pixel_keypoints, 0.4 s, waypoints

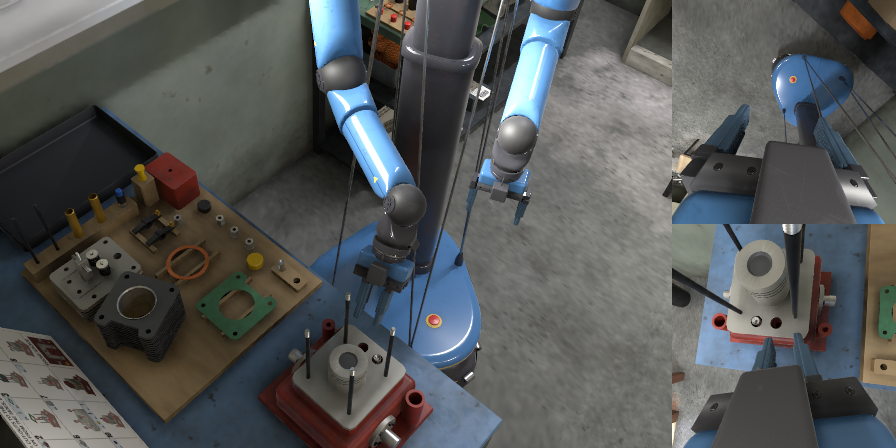R 62 169 1291, -27 91 33, -88 -37 29, 28. L 343 -30 1497, -2 63 78, -93 -29 21, 94. Base. Camera 2040, 2 -63 -78

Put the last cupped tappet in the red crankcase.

R506482576501570573478555573 L667421500630467500681489500 B500500500
